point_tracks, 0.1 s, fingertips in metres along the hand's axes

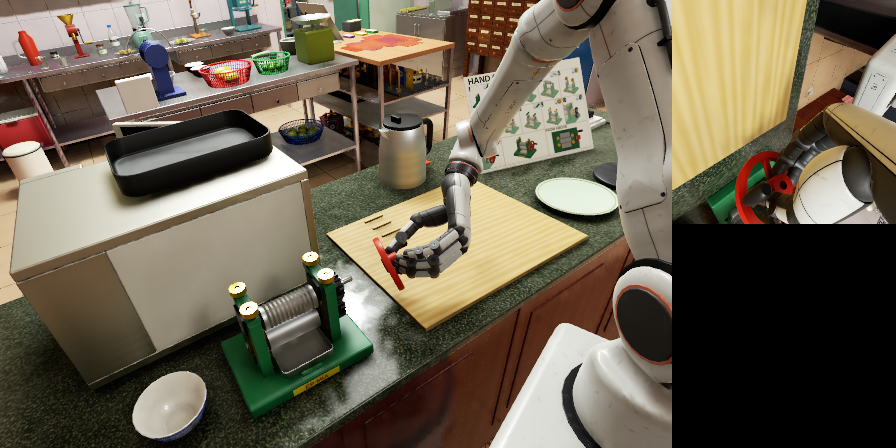R 127 66 809, -87 49 5, 43 81 -40, 20, tips 22 47 176, 30 88 178, 5 88 178, -18 82 172, -39 86 155. Base. Camera 626, -9 -82 -56
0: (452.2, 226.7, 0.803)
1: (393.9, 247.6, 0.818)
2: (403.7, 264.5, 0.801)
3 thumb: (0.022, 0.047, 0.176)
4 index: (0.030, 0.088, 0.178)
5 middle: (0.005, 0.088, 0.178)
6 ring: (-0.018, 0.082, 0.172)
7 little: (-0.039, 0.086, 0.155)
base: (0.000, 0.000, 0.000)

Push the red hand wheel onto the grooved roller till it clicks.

0: (441.6, 233.7, 0.811)
1: (385.6, 254.0, 0.799)
2: (391.7, 265.3, 0.792)
3 thumb: (0.025, 0.082, 0.162)
4 index: (0.029, 0.068, 0.171)
5 middle: (0.007, 0.073, 0.171)
